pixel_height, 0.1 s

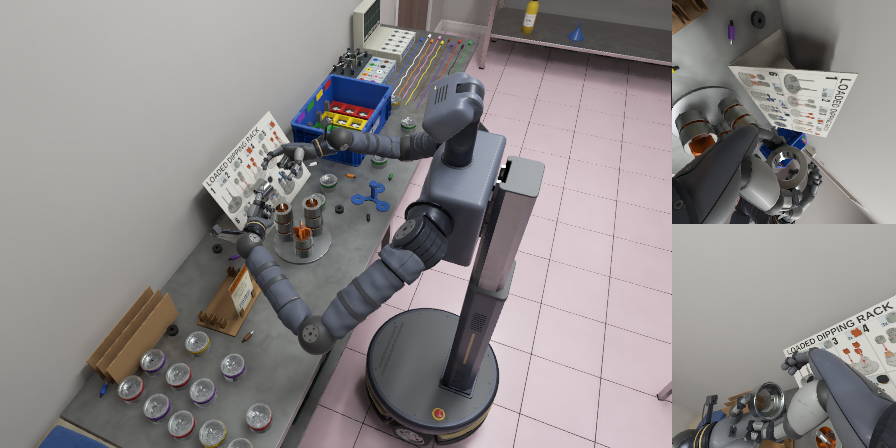R -216 993 1134, -53 26 -81, -84 -4 54, 80, tips 15 -1 125, 23 94 125, 6 94 126, -10 40 66, -21 39 60. L -264 1023 1071, 21 -39 90, 18 -89 -43, 56, tips 15 -12 125, 24 -82 125, 7 -83 126, -10 -43 56, -22 -41 51. Base. Camera 1305, -3 74 67, 100 4 0

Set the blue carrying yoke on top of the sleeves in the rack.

R283168308513486496501t500499500i500500500m500501500r500500500l500500500 L257195280491504516485t503468493i498515498m499520495r500501500l501500500
